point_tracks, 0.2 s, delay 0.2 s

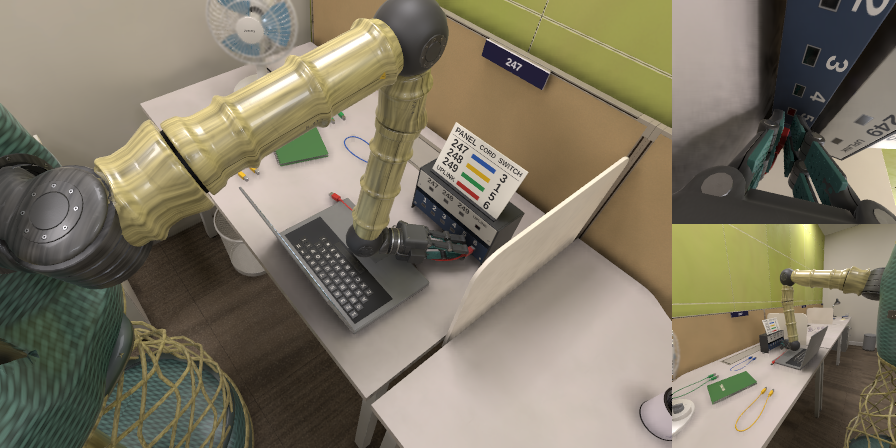R 292 56 1049, 98 9 16, 18 -64 -74, 12. Base. Camera 895, 1 -63 -78
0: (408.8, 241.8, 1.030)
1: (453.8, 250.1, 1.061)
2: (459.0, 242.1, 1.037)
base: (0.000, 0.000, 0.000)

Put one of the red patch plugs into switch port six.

0: (410.8, 250.1, 1.017)
1: (454.1, 251.1, 1.060)
2: (458.7, 243.7, 1.039)
